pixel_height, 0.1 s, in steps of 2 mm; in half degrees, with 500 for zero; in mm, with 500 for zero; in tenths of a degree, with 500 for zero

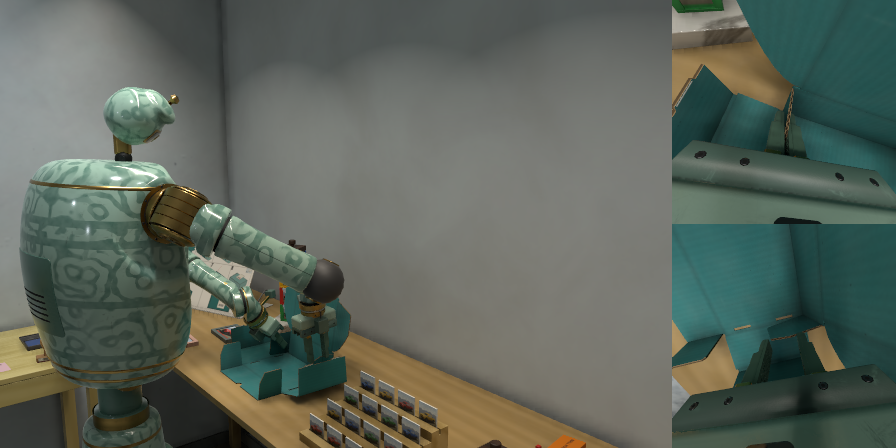R -55 616 1532, 8 99 6, 81 -10 58, 36. L -169 658 1735, 47 76 45, 67 2 -74, 2. Base. Camera 1459, 0 17 99, 100 1 0

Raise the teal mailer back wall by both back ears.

R317356418500500500501 L281343400500500500524 B500500500
